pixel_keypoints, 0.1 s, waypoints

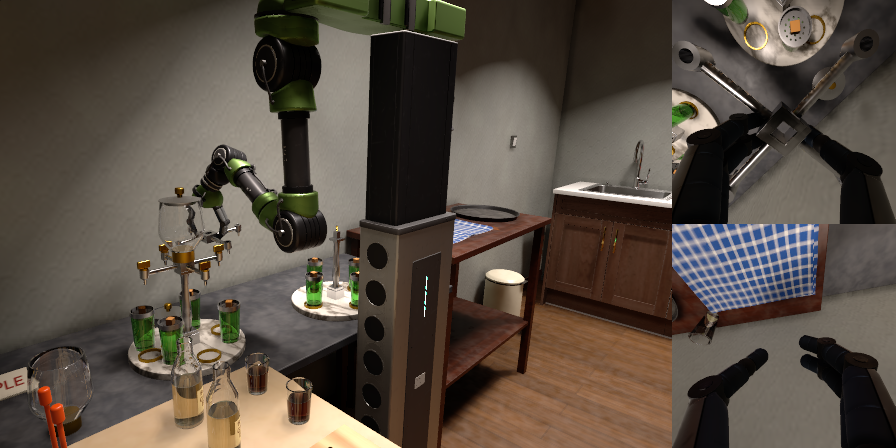R 369 -330 1883, -34 75 57, -76 14 -64, 34, tips 0 -26 146, 12 25 147, -12 25 146. L -372 35 1348, -1 97 23, -99 -5 15, 34, tips 0 27 145, 12 -27 146, -12 -23 146. Base. Camera 608, 2 -97 -23

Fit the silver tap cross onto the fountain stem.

R604341499594379501585379497t500499499i500500500m500501500 L373455498369514498381516499t500484495i500514496m500511496 B461465500
